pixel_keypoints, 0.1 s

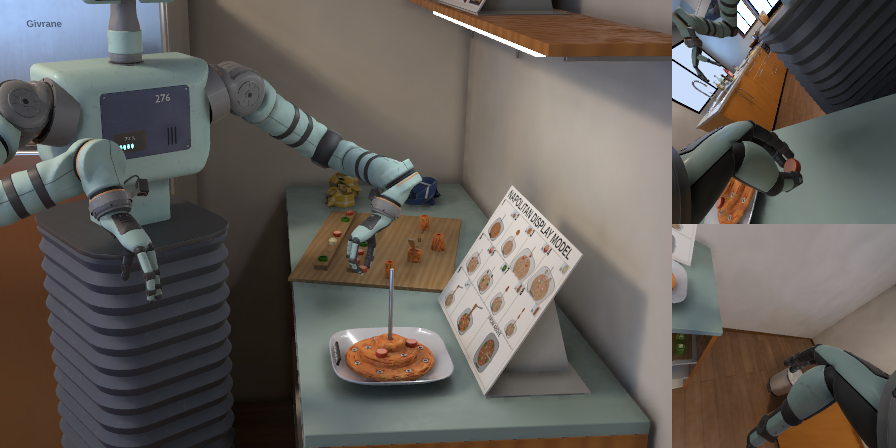R -305 94 1296, -1 95 32, 64 25 -73, 81, tips 13 -10 103, 18 89 104, 3 90 105. L 55 89 1772, -1 95 32, 73 -21 65, 17, tips 13 -24 104, 18 -54 105, 4 -53 105. Base. Camera 752, 0 -95 -32

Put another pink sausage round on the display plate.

R299479500290574500320603500t500500500i500500500 L533489471536569469528573474t501493498i500505499m500502500 B500500500
